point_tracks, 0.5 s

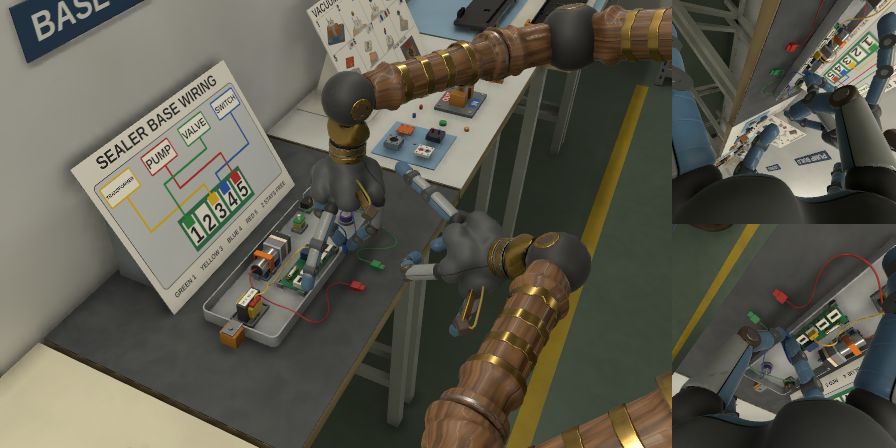R 19 27 1203, 0 77 64, -89 -29 35, 2, tips 0 -10 179, 140 0 160, 0 11 180, -141 0 160. L 145 45 1128, -51 -2 86, -79 40 -46, 27, tips 0 24 162, 146 0 157, 0 -23 163, -146 0 157. Base. Camera 873, -1 -77 -64
0: (346.1, 183.9, 1.126)
1: (351.1, 240.1, 1.199)
2: (339.9, 236.3, 1.207)
3: (0.000, -0.010, 0.179)
4: (0.140, 0.000, 0.160)
5: (0.000, 0.011, 0.180)
6: (-0.141, 0.000, 0.160)
10: (471.9, 254.4, 1.025)
11: (411.8, 255.9, 1.117)
12: (432.6, 244.0, 1.139)
13: (0.000, 0.024, 0.162)
14: (0.146, 0.000, 0.157)
15: (0.000, -0.023, 0.163)
16: (-0.146, 0.000, 0.157)
base: (0.000, 0.000, 0.000)

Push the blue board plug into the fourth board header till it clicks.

0: (327.9, 188.4, 1.141)
1: (333.5, 241.9, 1.218)
2: (323.7, 238.5, 1.225)
3: (0.000, 0.011, 0.166)
4: (0.141, 0.000, 0.160)
5: (0.000, -0.021, 0.157)
10: (471.9, 254.4, 1.025)
11: (411.7, 256.0, 1.117)
12: (432.7, 244.0, 1.139)
14: (0.146, 0.000, 0.158)
15: (0.000, -0.024, 0.162)
